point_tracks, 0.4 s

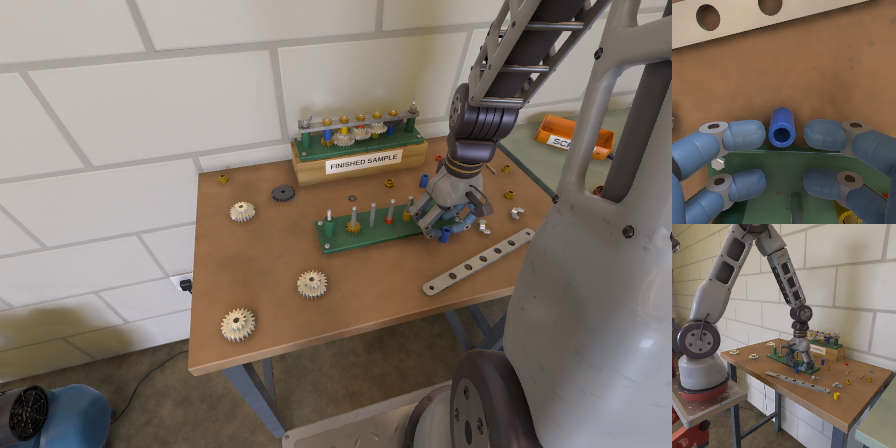R 213 7 640, 0 68 74, -95 24 -21, 23, tips 19 -19 131, 18 20 131, -18 21 130, -18 -21 131. Base. Head -15 48. Camera 497, 0 -68 -74
0: (455.7, 180.8, 0.552)
1: (448.5, 224.0, 0.644)
2: (429.9, 229.1, 0.635)
3: (0.019, -0.019, 0.131)
4: (0.018, 0.020, 0.131)
5: (-0.018, 0.021, 0.130)
6: (-0.018, -0.021, 0.131)
base: (0.000, 0.000, 0.000)
head: (-0.265, 0.829)

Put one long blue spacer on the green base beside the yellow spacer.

0: (455.0, 182.4, 0.555)
1: (446.1, 225.6, 0.647)
2: (431.4, 229.6, 0.639)
3: (0.019, -0.020, 0.130)
4: (0.018, 0.014, 0.130)
5: (-0.018, 0.014, 0.130)
6: (-0.018, -0.014, 0.130)
